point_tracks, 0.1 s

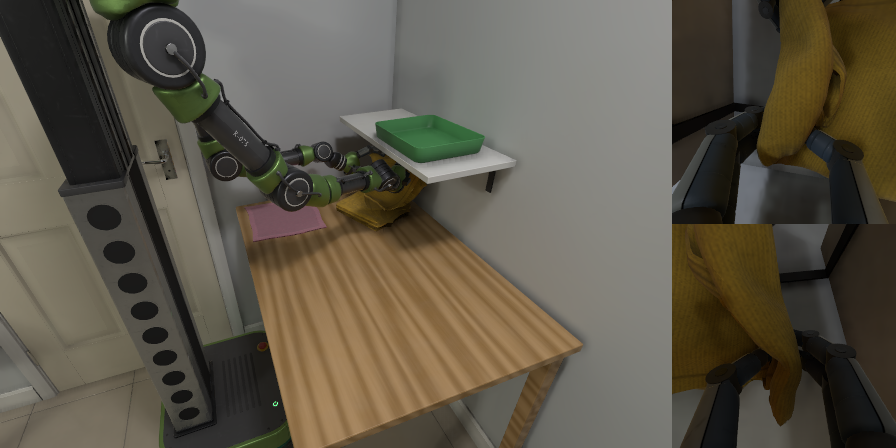R 262 -214 1251, 53 -55 64, -9 -79 -61, 4, tips 0 -12 145, 12 9 147, -12 8 147. L 170 -254 1342, 97 -23 9, 15 83 54, 4, tips 0 10 143, 12 -12 145, -12 -11 145. Base. Camera 1457, -3 -85 -52
0: (394.5, 178.7, 1.174)
1: (408.6, 165.7, 1.258)
2: (408.9, 159.6, 1.244)
3: (0.000, -0.012, 0.145)
4: (0.012, 0.009, 0.147)
5: (-0.012, 0.008, 0.147)
10: (349.3, 163.2, 1.331)
11: (380.0, 159.3, 1.348)
12: (379.5, 153.3, 1.335)
13: (0.000, 0.010, 0.143)
14: (0.012, -0.012, 0.145)
15: (-0.012, -0.011, 0.145)
base: (0.000, 0.000, 0.000)

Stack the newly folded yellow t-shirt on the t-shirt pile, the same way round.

0: (395.7, 181.2, 1.183)
1: (409.6, 168.3, 1.268)
2: (409.9, 163.3, 1.256)
3: (0.000, 0.027, 0.117)
4: (0.012, -0.023, 0.127)
5: (-0.012, -0.024, 0.127)
10: (350.8, 165.0, 1.341)
11: (381.2, 161.3, 1.359)
12: (380.9, 156.5, 1.348)
13: (0.000, -0.002, 0.137)
14: (0.012, 0.000, 0.141)
15: (-0.012, 0.000, 0.140)
